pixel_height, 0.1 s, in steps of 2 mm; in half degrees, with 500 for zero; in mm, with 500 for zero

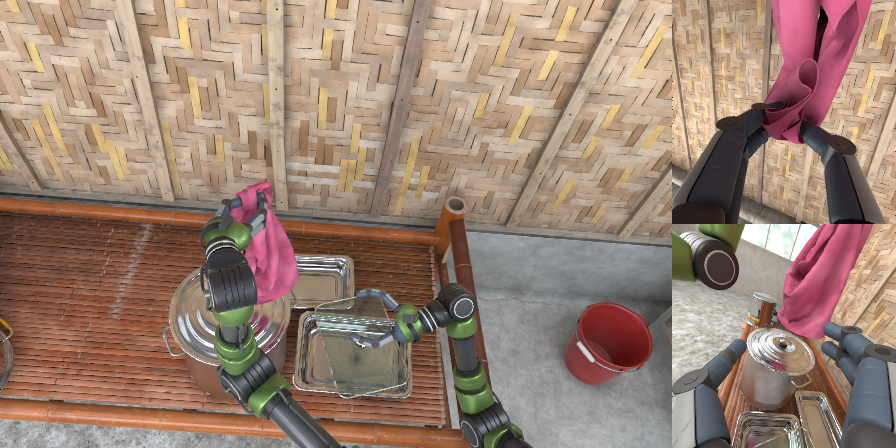R 151 1262 671, -98 5 17, 14 -42 90, 84, tips 0 -51 146, 12 50 147, -12 50 147. L -95 943 749, 37 21 91, -93 0 37, 0, tips 0 10 146, 12 -7 148, -12 -7 148. Camera 1783, 6 80 60, 100 -7 0

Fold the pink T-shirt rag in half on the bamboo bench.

R364307271492499503501t500500500i500500500m500500500 L259204419500522500499t500468480i500526486m500527485
